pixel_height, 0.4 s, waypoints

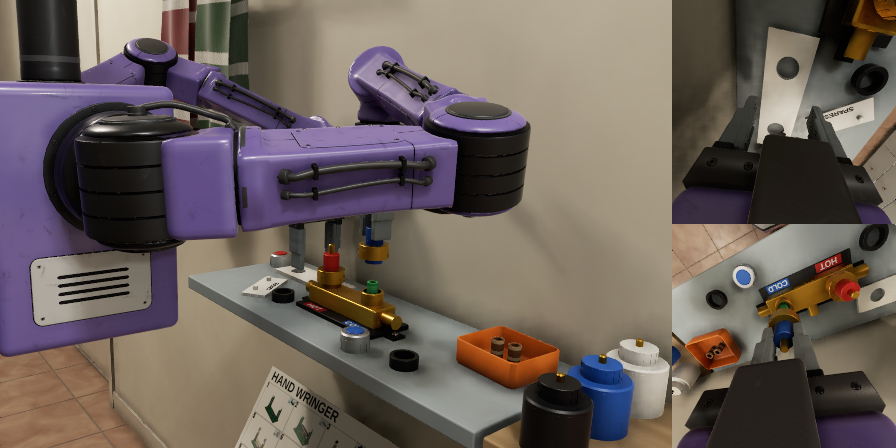R 62 197 907, 0 100 0, -44 0 90, 24. L -30 302 1122, 0 100 -1, -79 -1 -62, 64. Base. Camera 347, 1 21 98, 100 -3 0

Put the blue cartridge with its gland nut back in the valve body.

R374228150500500500490 L313261037500500500500
